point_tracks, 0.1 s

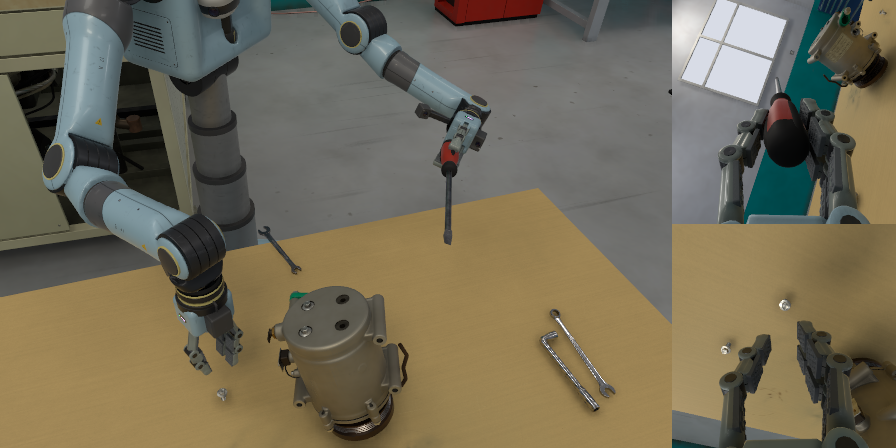R -183 207 841, 0 78 63, 74 -42 53, 27. L 211 -125 1020, -36 49 -79, -29 75 60, 30. Camera 824, 1 -76 -65
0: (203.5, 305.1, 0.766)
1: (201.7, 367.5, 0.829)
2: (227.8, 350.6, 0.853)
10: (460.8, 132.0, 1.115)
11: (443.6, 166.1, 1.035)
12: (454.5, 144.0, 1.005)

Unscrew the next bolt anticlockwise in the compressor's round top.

0: (203.9, 278.5, 0.739)
1: (202.5, 343.3, 0.804)
2: (231.4, 335.2, 0.816)
10: (460.6, 131.8, 1.115)
11: (446.5, 159.6, 1.026)
12: (451.2, 150.3, 1.014)
